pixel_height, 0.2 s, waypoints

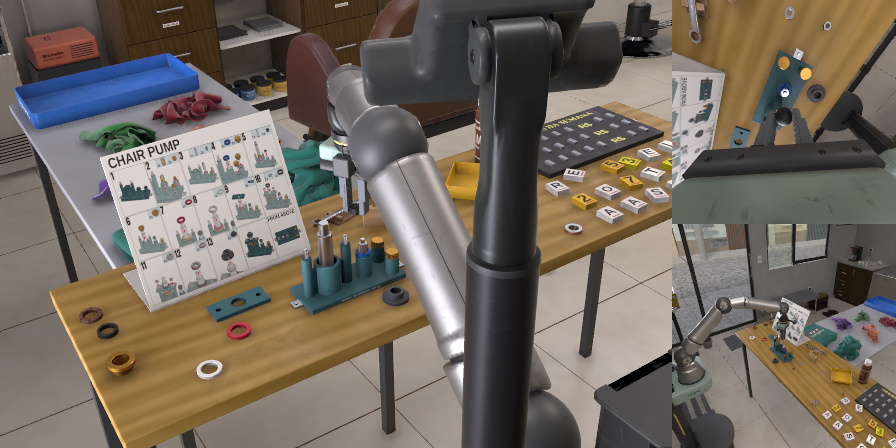R -6 696 1246, 0 100 -1, 87 -1 -50, 22. Base. Camera 861, -3 51 86, 100 6 0

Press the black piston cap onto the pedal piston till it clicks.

R360216138501500500478 B500500500
